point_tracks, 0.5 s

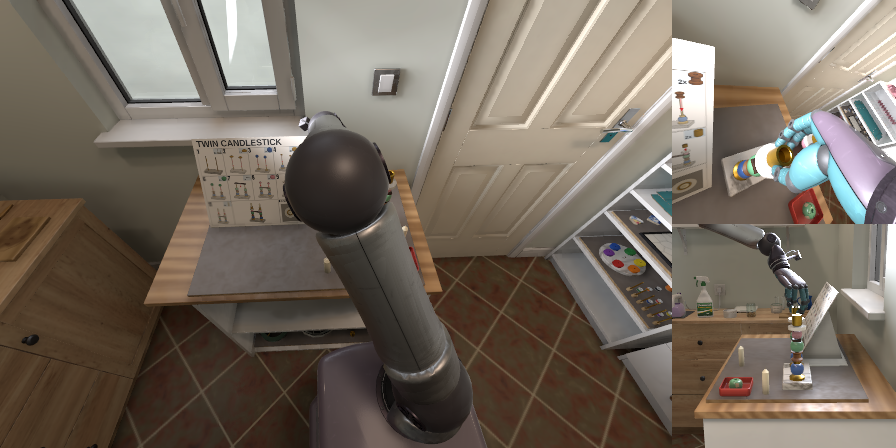R 42 -144 782, -2 63 78, 69 -55 46, 22, tips 13 27 124, 24 65 125, 6 65 124, -10 43 56, -22 42 51. Base. Head -4 52. Camera 753, 0 -62 -78
0: (351.7, 140.1, 0.689)
1: (344.2, 178.4, 0.773)
2: (353.7, 171.8, 0.792)
3: (0.013, 0.027, 0.124)
4: (0.024, 0.065, 0.125)
5: (0.006, 0.065, 0.124)
6: (-0.010, 0.043, 0.056)
7: (-0.022, 0.042, 0.051)
base: (0.000, 0.000, 0.000)
head: (-0.071, 0.901)

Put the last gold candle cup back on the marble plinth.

0: (350.3, 140.3, 0.691)
1: (344.2, 174.0, 0.788)
2: (352.9, 175.9, 0.782)
3: (0.019, 0.046, 0.118)
4: (0.022, 0.059, 0.123)
5: (0.006, 0.060, 0.123)
6: (-0.011, 0.043, 0.056)
